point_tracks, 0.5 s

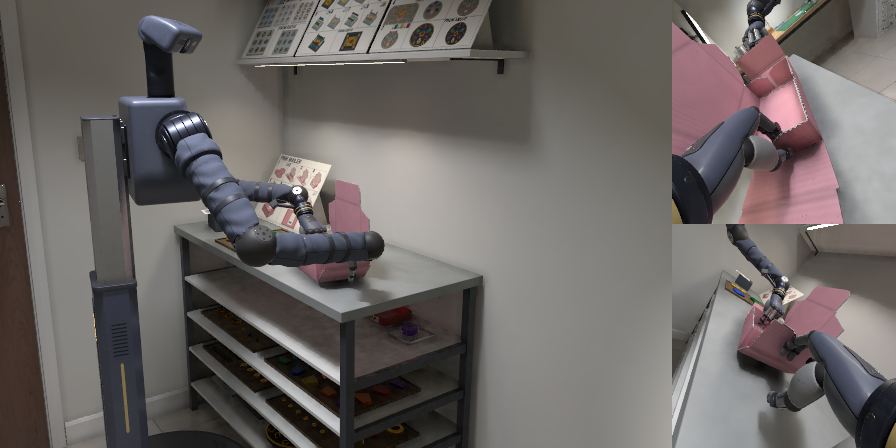R 37 122 1748, -9 72 69, -15 -69 70, 61, tips 15 9 124, 23 85 125, 6 85 125, -10 41 66, -22 39 60. L -87 101 2053, 2 100 5, -50 -4 86, 0, tips 14 -41 124, 20 -52 125, 6 -54 125, -10 -43 56, -21 -41 51. Base. Camera 1457, 0 -97 -23
0: (352.6, 236.2, 1.665)
1: (350.5, 277.0, 1.719)
2: (345.6, 255.7, 1.776)
3: (0.015, 0.009, 0.124)
4: (0.023, 0.085, 0.125)
5: (0.006, 0.085, 0.125)
6: (-0.010, 0.041, 0.066)
7: (-0.022, 0.039, 0.060)
10: (307.8, 217.4, 2.046)
11: (307.4, 253.3, 2.061)
12: (310.2, 253.8, 2.044)
13: (0.014, -0.041, 0.124)
14: (0.020, -0.052, 0.125)
15: (0.006, -0.054, 0.125)
16: (-0.010, -0.043, 0.056)
17: (-0.021, -0.041, 0.051)
base: (0.000, 0.000, 0.000)

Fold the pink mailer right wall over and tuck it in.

0: (350.8, 231.0, 1.722)
1: (342.8, 261.2, 1.803)
2: (338.8, 248.0, 1.828)
3: (0.016, 0.034, 0.121)
4: (0.023, 0.071, 0.124)
5: (0.006, 0.072, 0.123)
6: (-0.010, 0.041, 0.063)
7: (-0.021, 0.039, 0.057)
10: (308.5, 219.5, 2.049)
11: (307.4, 255.4, 2.064)
12: (310.3, 256.0, 2.046)
13: (0.019, -0.071, 0.108)
14: (0.020, -0.036, 0.117)
15: (0.005, -0.036, 0.114)
16: (-0.010, -0.043, 0.055)
